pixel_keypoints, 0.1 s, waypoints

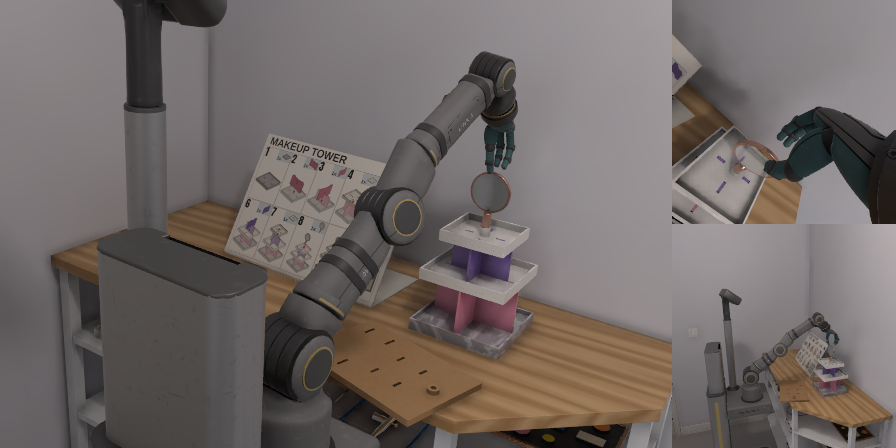R 298 -111 1459, -5 92 38, 56 -29 78, 32, tips 13 17 104, 18 62 105, 3 62 105. Base. Camera 736, 6 -93 -36

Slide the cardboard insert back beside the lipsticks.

R666317500652415500662406500t500500500i500500500m500500500 B501499500
